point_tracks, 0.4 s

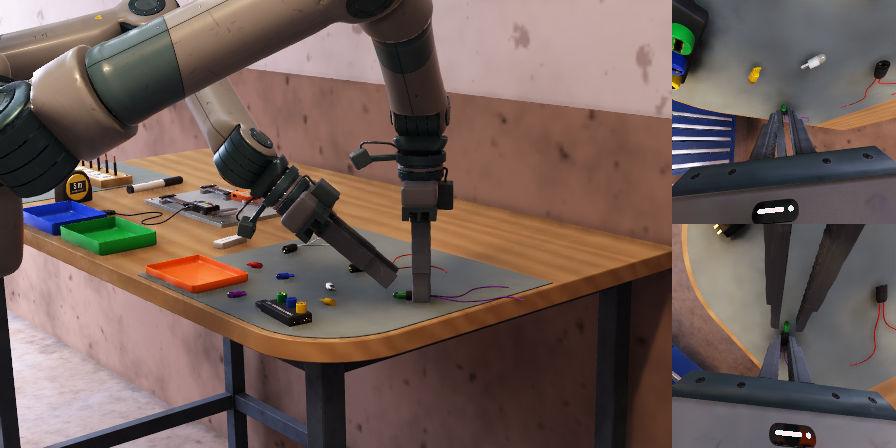R 121 95 1592, 2 97 24, 11 -24 96, 13. L 72 70 1591, 77 63 7, 11 -24 96, 24. Camera 1333, -3 -97 -24
0: (420.0, 208.0, 1.563)
1: (420.0, 293.7, 1.577)
2: (420.9, 286.7, 1.608)
10: (320.3, 218.9, 1.583)
11: (386.5, 268.2, 1.612)
12: (384.4, 277.0, 1.570)

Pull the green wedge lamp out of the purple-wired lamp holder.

0: (419.9, 208.2, 1.563)
1: (420.1, 292.5, 1.583)
2: (420.7, 288.2, 1.602)
10: (325.1, 221.9, 1.584)
11: (391.6, 270.6, 1.613)
12: (389.6, 279.4, 1.571)
